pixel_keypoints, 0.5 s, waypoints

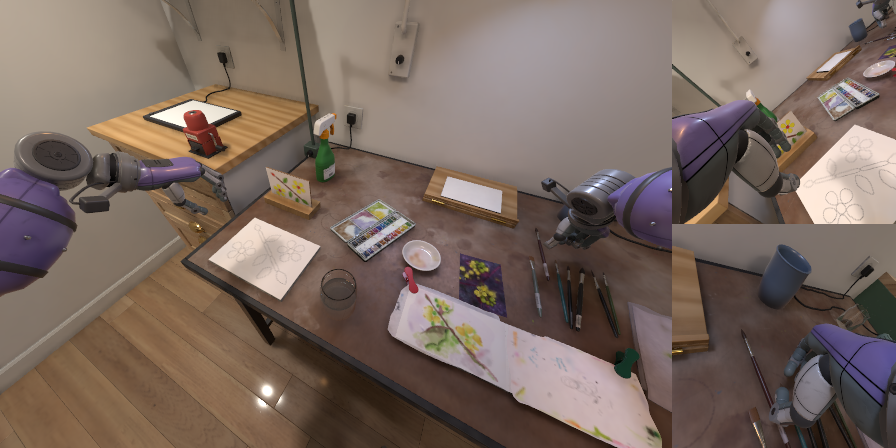R 564 57 594, -8 70 71, 96 -15 25, 9, tips 18 30 107, 18 64 108, 6 44 74, -10 40 66. L -272 -47 504, 20 52 83, -69 68 -26, 32, tips 15 -23 124, 21 -70 126, 4 -70 125, -13 -71 122. Base. Camera 521, 0 -69 -72

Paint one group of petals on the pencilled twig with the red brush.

R754483511710526533719529515t500503499i500498500m501500500r500500499 L331405500t500500500m500500500r500500500 B500500500
